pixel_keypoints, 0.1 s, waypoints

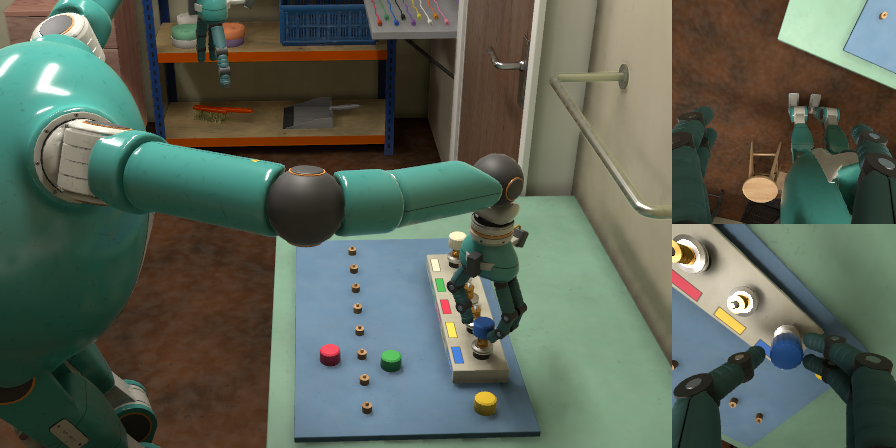R 216 145 1350, 0 87 49, 73 34 -59, 36, tips 0 -27 145, 12 26 147, -12 26 146. L -222 -291 1690, 0 87 49, 33 46 -82, 126, tips 0 75 145, 12 -74 147, -12 -74 147. Base. Camera 880, 0 -87 -49

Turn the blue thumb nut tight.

R652540500629636496662651505t500501500i500501500m500499500 L375168500 B500500500
